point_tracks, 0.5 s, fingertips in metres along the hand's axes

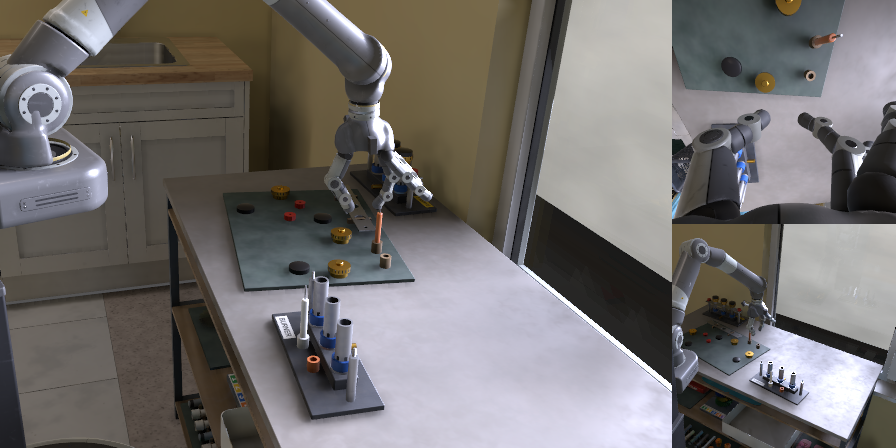R 55 -47 1492, 1 90 43, 97 -12 22, 37, tips 0 -31 176, 30 124 157, 0 30 178, -30 122 159. Base. Camera 759, 6 -91 -42
0: (362.9, 142.5, 1.441)
1: (348.6, 201.2, 1.486)
2: (376.1, 198.0, 1.499)
3 thumb: (0.000, -0.031, 0.176)
4 index: (0.030, 0.124, 0.157)
5 middle: (0.000, 0.030, 0.178)
6 ring: (-0.030, 0.122, 0.159)
base: (0.000, 0.000, 0.000)

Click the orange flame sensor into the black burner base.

0: (380.5, 126.9, 1.540)
1: (366.8, 182.3, 1.586)
2: (392.6, 179.3, 1.599)
3 thumb: (0.000, -0.032, 0.176)
6 ring: (-0.030, 0.126, 0.156)
